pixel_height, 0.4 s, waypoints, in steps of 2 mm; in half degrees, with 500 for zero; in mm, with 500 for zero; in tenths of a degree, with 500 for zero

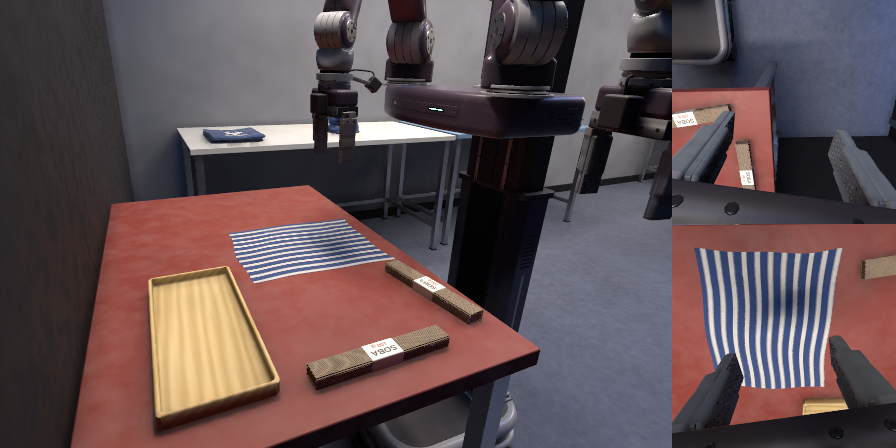R -2 159 821, 0 100 0, 57 0 -82, 81. L 345 132 462, 0 100 0, 23 0 -97, 88. Base. Camera 1174, 1 36 93, 100 -3 0

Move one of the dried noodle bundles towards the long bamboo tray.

R299163488500446500483 L540216496500547501492 B500500500
